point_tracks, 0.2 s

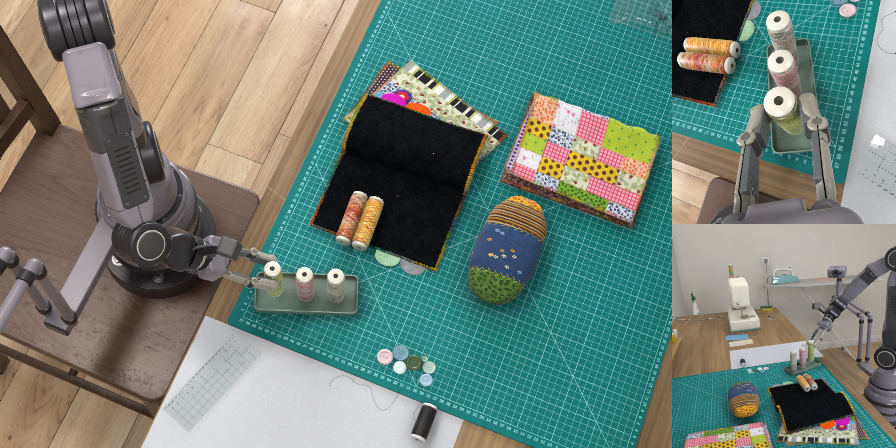R -99 66 1555, 76 23 61, 6 91 -41, 24. Camera 1550, 0 -40 -92
0: (191.4, 252.3, 1.482)
1: (263.2, 255.8, 1.564)
2: (264.3, 285.3, 1.546)

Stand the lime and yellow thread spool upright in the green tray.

0: (192.1, 253.9, 1.487)
1: (263.7, 259.7, 1.568)
2: (264.6, 283.2, 1.554)
